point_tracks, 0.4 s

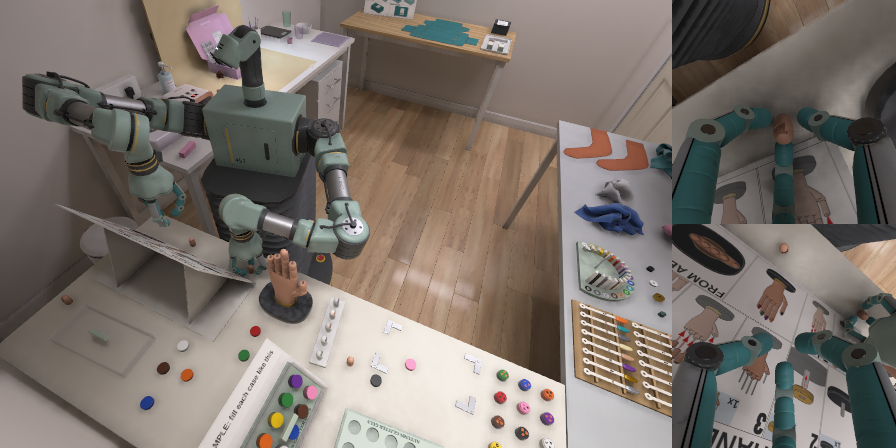R -425 -22 834, -5 67 74, 94 28 -19, 23, tips 0 -20 146, 17 10 146, -17 10 146. L -252 130 985, -5 68 73, 92 32 -24, 27, tips 0 22 147, 19 -11 147, -19 -11 147. Base. Camera 844, 6 -68 -73
0: (148.4, 177.2, 0.746)
1: (158.3, 211.9, 0.838)
2: (173.0, 216.7, 0.830)
3: (0.000, -0.020, 0.146)
4: (0.017, 0.010, 0.146)
5: (-0.017, 0.010, 0.146)
10: (243.7, 240.9, 0.897)
11: (256.7, 269.7, 0.979)
12: (243.0, 264.0, 0.990)
13: (0.000, 0.022, 0.147)
14: (0.019, -0.011, 0.147)
15: (-0.019, -0.011, 0.147)
base: (0.000, 0.000, 0.000)

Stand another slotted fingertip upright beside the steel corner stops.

0: (148.4, 177.2, 0.746)
1: (158.3, 211.9, 0.838)
2: (172.9, 216.7, 0.830)
10: (243.7, 240.9, 0.897)
11: (254.9, 268.9, 0.981)
12: (244.8, 264.7, 0.989)
13: (0.000, 0.015, 0.147)
14: (0.012, -0.007, 0.147)
15: (-0.012, -0.007, 0.147)
